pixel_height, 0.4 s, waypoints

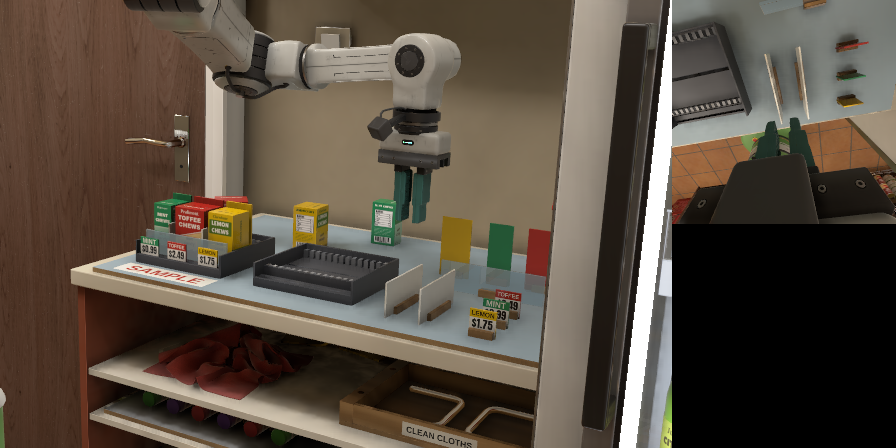R 121 272 1305, 0 100 0, 87 0 -49, 17. Base. Camera 436, 1 22 98, 100 -4 0

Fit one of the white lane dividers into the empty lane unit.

R410211165500500500500 B508493504
